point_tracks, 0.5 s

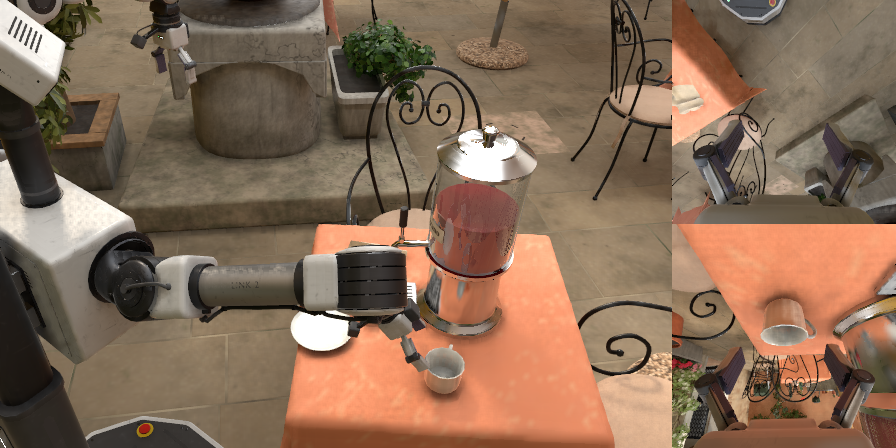R 179 255 1255, 57 66 48, 4 -61 79, 96. L -394 -362 1504, -1 79 61, -80 -38 47, 96. Camera 1082, 1 -79 -61
0: (391.0, 312.4, 1.197)
1: (424.0, 369.2, 1.209)
2: (419.8, 325.7, 1.301)
10: (167.9, 28.7, 1.431)
11: (160.1, 70.6, 1.532)
12: (191.7, 82.9, 1.476)

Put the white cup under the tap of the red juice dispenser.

0: (400.9, 336.8, 1.234)
1: (441.4, 386.6, 1.243)
2: (433.0, 343.0, 1.334)
10: (168.1, 28.8, 1.431)
11: (160.4, 70.7, 1.532)
12: (191.9, 82.9, 1.477)
